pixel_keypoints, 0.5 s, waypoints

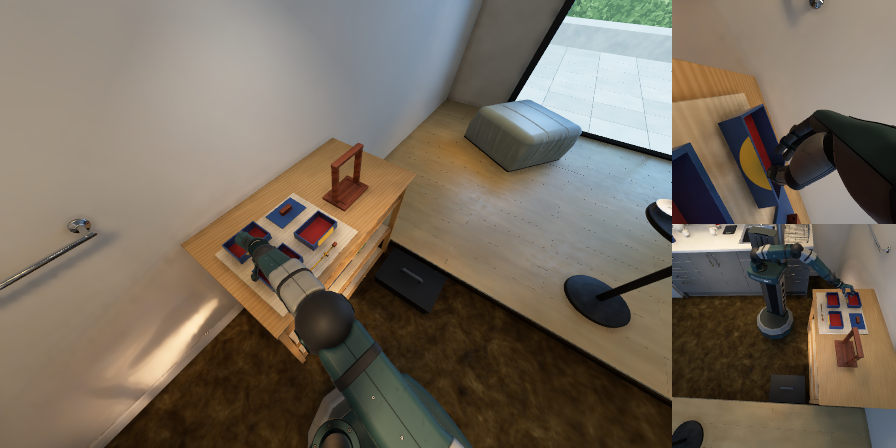R -323 71 869, -5 9 100, -86 -51 0, 19, tips 15 30 124, 21 64 126, 4 64 125. Base. Head 58 52. Camera 815, 0 -61 -79

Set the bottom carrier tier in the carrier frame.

R410537549424539543416532543t500500500i500500500m500500500 B500500500 E499500
